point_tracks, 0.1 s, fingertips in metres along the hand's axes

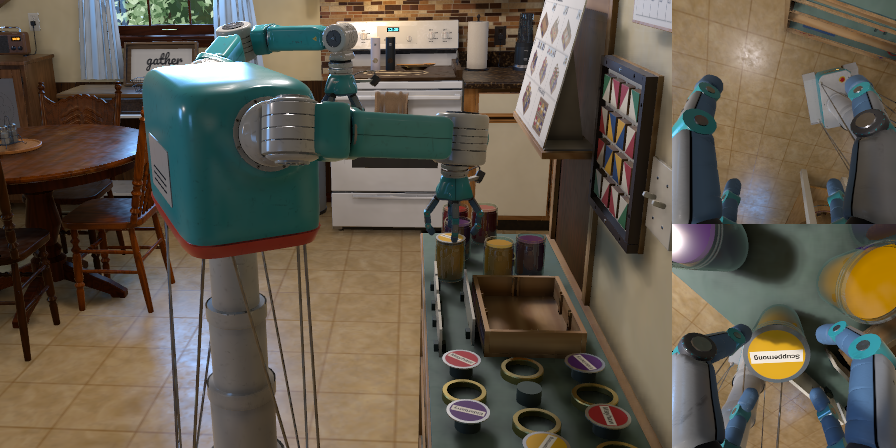R 259 13 1680, 2 95 32, -7 32 -94, 77, tips 0 -45 123, 45 0 123, 0 45 124, -45 0 123. L 15 -253 1913, 2 95 32, 81 17 -55, 126, tips 0 73 123, 73 0 123, 0 -73 123, -73 0 123. Base. Camera 687, -2 -95 -32
0: (453.5, 176.6, 1.642)
1: (450.1, 221.9, 1.726)
2: (453.6, 236.3, 1.634)
3 thumb: (0.000, -0.045, 0.123)
4 index: (0.045, 0.000, 0.123)
5 middle: (0.000, 0.045, 0.124)
6 ring: (-0.045, 0.000, 0.123)
10: (339.9, 75.1, 1.875)
11: (364.9, 125.9, 1.873)
12: (317.6, 120.3, 1.954)
13 thumb: (0.000, 0.073, 0.123)
14 index: (0.073, 0.000, 0.123)
15 middle: (0.000, -0.073, 0.123)
16 ring: (-0.073, 0.000, 0.123)
base: (0.000, 0.000, 0.000)

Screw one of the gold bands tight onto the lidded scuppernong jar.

0: (462.7, 174.1, 1.605)
1: (456.2, 219.8, 1.694)
2: (465.5, 235.9, 1.592)
3 thumb: (0.000, -0.050, 0.123)
4 index: (0.050, 0.000, 0.123)
5 middle: (0.000, 0.051, 0.123)
6 ring: (-0.050, 0.000, 0.123)
10: (340.0, 75.1, 1.874)
11: (365.0, 125.9, 1.872)
12: (317.6, 120.2, 1.953)
